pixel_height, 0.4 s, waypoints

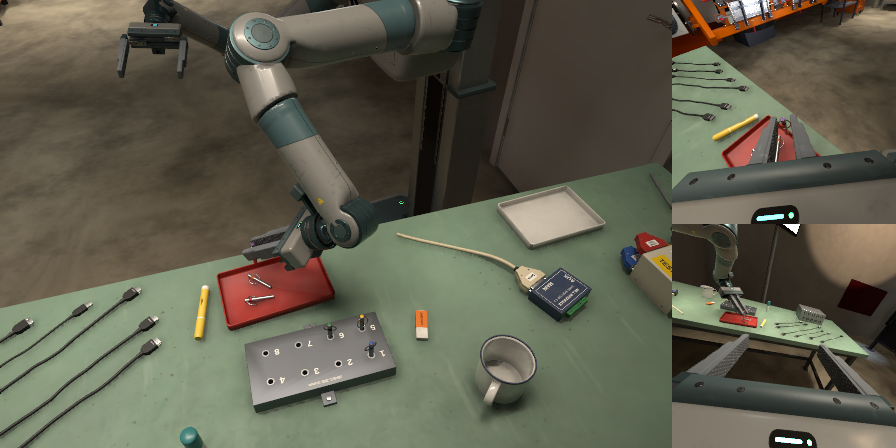R -484 538 1096, 10 22 -97, -98 -13 -13, 128. L -198 702 643, -77 55 31, 37 0 93, 23. Camera 786, -3 71 71, 100 5 0

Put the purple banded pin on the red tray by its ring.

R150071248500500500500 L262262050500505501490
